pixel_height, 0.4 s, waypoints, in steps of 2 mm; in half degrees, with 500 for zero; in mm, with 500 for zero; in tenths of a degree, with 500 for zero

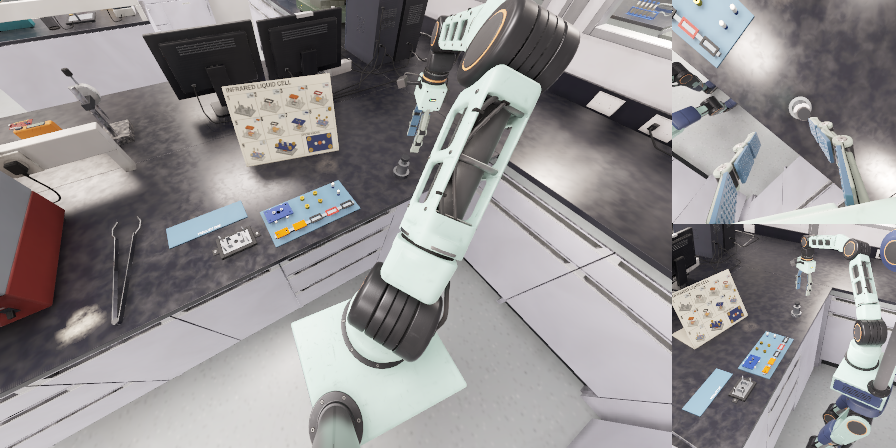R 264 473 664, -1 100 -1, 6 1 100, 80. Base. Camera 1529, 0 83 55, 100 0 0

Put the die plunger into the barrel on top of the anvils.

done
